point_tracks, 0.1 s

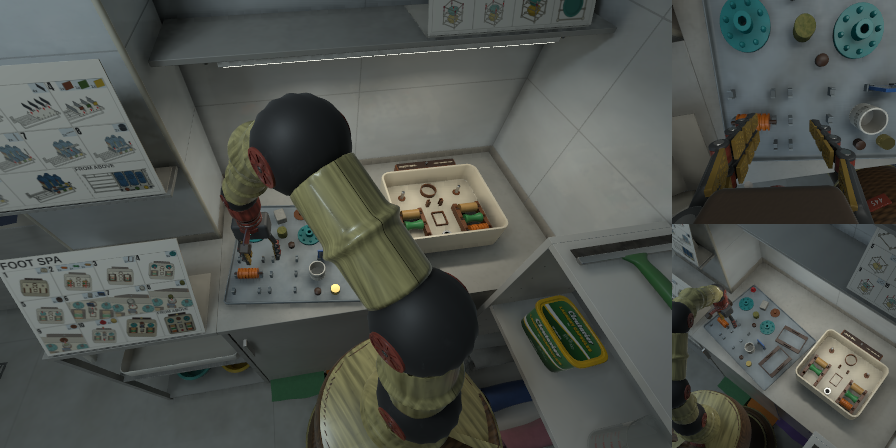R -219 93 940, 0 59 81, 100 -4 2, 72. Base. Camera 1738, 0 -59 -81
0: (253.3, 231.4, 0.843)
1: (246.3, 254.9, 0.939)
2: (277.2, 253.7, 0.941)
base: (0.000, 0.000, 0.000)

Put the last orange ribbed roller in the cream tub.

0: (236.6, 238.1, 0.844)
1: (231.0, 261.0, 0.939)
2: (261.9, 260.1, 0.942)
